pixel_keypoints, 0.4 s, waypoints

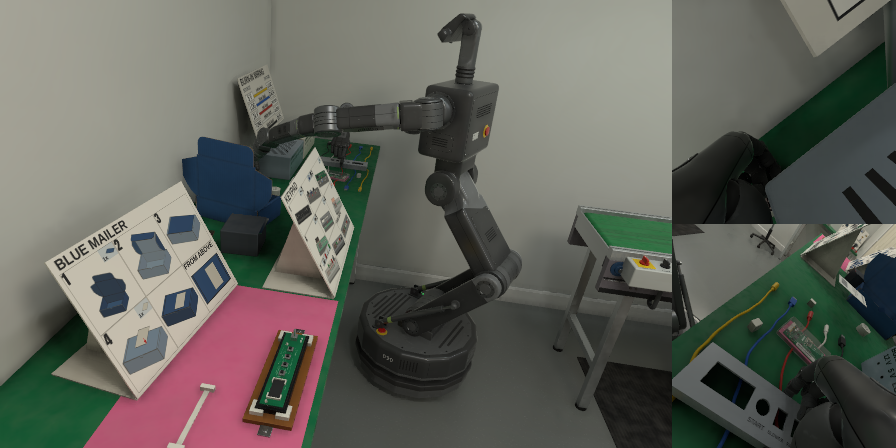R 30 -279 2168, -8 89 44, -16 43 -89, 34, tips 15 13 124, 15 80 125, 6 44 70, -9 40 62, -21 39 56. L -358 -189 1975, -5 84 54, 96 19 -21, 9, tips 17 -28 106, 18 -62 108, 6 -44 73, -10 -40 66, -21 -39 59. Base. Camera 726, 8 -89 -44

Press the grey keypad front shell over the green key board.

R509356493507393491506397497t501519498i502481497m500500495r500500496l500500497 L410377493414418494410418492t501488495i502512494m500500495r500500495l501499496 B500500500
